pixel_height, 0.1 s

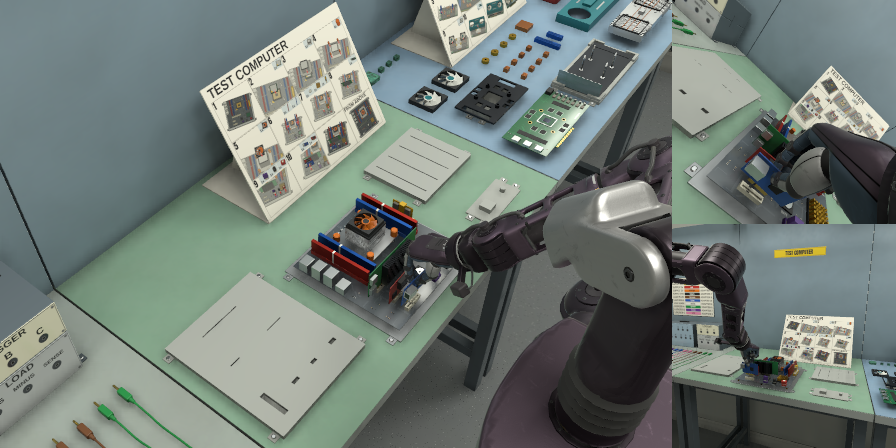R 144 961 800, -14 99 10, -78 -17 60, 0, tips 13 33 104, 19 43 105, 5 43 105, -8 35 48, -18 34 44. Base. Camera 1043, 0 72 70, 100 0 0

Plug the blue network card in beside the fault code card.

R416278079500494500500t501510496i499494497m500495498r500500500l500500500 B500500500
